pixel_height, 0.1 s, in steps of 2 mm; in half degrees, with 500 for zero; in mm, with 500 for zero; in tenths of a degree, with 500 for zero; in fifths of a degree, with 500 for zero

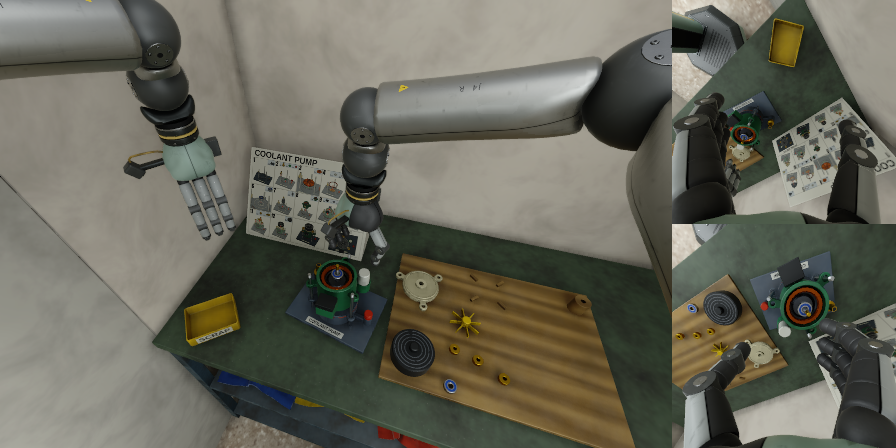R 46 494 418, -1 100 0, -76 -1 65, 79, tips 0 -49 145, 23 48 147, 0 48 147, -23 48 146. L -255 394 444, 0 100 -1, -51 0 86, 126, tips 0 76 145, 23 -74 147, 0 -74 147, -23 -74 147. Base. Head -1 45. Camera 1619, 0 71 70, 100 0 0

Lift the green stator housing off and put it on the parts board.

R355247561500500500503t500498500i500502500m500502500r500502500 L207204613 B500500500
